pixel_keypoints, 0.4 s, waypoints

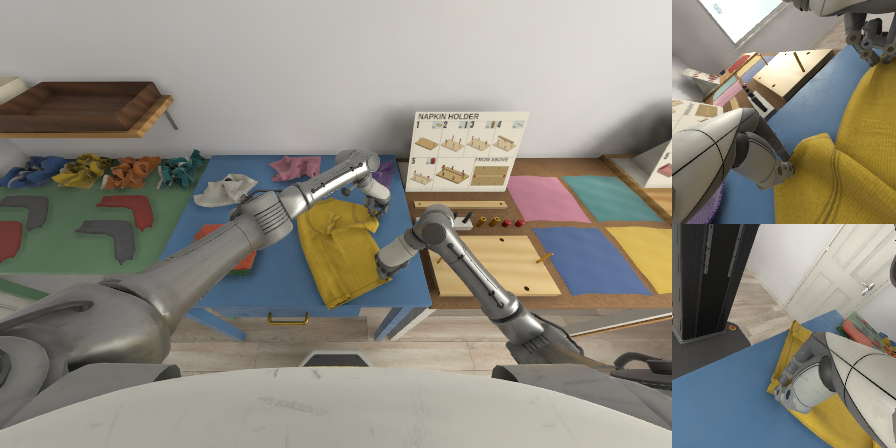R 158 157 694, 0 59 81, -92 31 -22, 0, tips 18 44 132, 18 60 134, 7 48 68, -11 46 60. L 146 -37 833, 0 59 81, -97 -18 13, 0, tips 17 -42 133, 18 -58 134, 7 -49 67, -11 -47 60. Base. Head 0 54. Camera 1450, 0 -58 -81

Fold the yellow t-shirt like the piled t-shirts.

R559547492553572493548576493t501511496i502489496m500500500r500499502 L542448499535480502540482502t501488496i502511496m500501500r500500500 B500500500
